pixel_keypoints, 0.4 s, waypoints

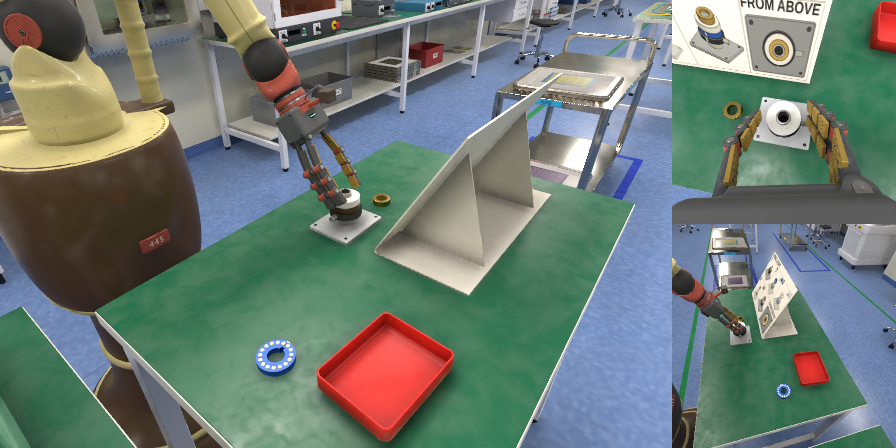R 15 -71 835, 52 83 23, -47 50 -73, 74. Camera 486, -3 -84 -55

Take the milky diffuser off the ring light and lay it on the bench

R475366500514434488499456513
